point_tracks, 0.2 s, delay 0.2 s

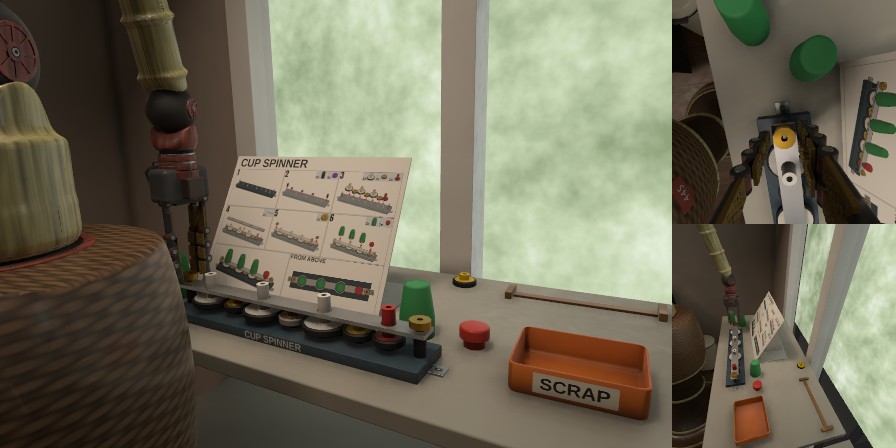R -269 76 884, 4 98 21, 59 -19 78, 36. Camera 338, -4 -98 -21
0: (180.4, 199.7, 0.859)
1: (174.3, 268.7, 0.862)
2: (199.9, 260.6, 0.906)

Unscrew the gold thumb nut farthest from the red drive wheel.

0: (180.4, 199.7, 0.860)
1: (175.1, 266.3, 0.877)
2: (199.5, 262.7, 0.893)
